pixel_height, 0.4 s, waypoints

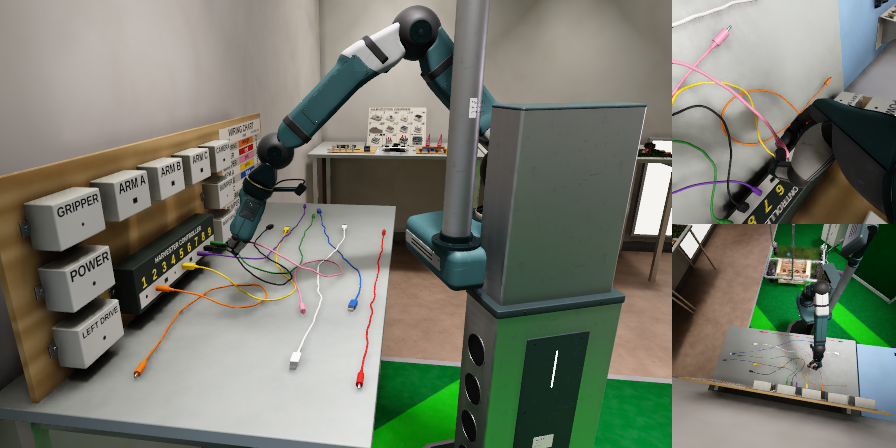R -225 357 969, -41 70 59, -26 53 -81, 4, tips 17 31 106, 19 54 108, 7 45 66. Base. Camera 491, 0 31 95, 100 1 0

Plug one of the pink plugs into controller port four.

R237243134500500500497t500501499i500497498m500500499
